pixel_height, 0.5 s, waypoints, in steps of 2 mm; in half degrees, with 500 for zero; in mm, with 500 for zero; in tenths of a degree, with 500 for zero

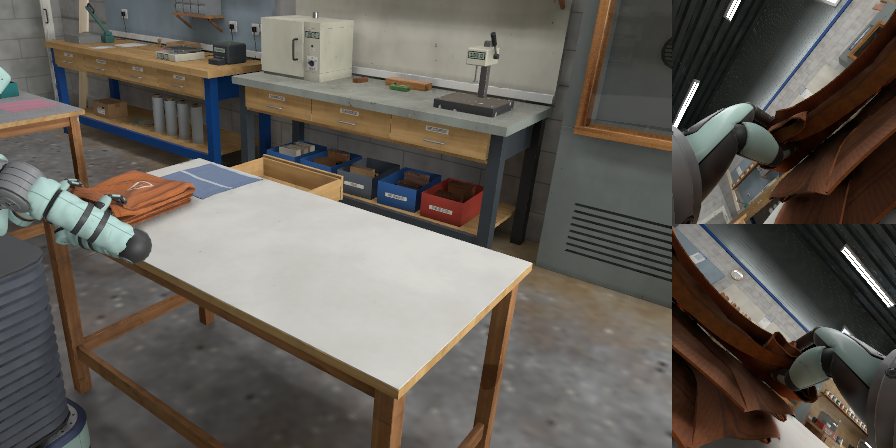R -657 713 1707, 47 46 76, 24 -89 38, 2, tips 14 32 104, 18 47 105, 6 46 105. L -829 712 1823, 48 45 75, -24 89 -38, 1, tips 14 -35 103, 17 -50 105, 2 -48 105. Base. Camera 1575, 1 40 92, 100 -3 0

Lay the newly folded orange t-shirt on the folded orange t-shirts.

R120207431500500500498t504530484i498479489m498489494 L080192431500500500499t503473485i499523489m502511494 B500500500
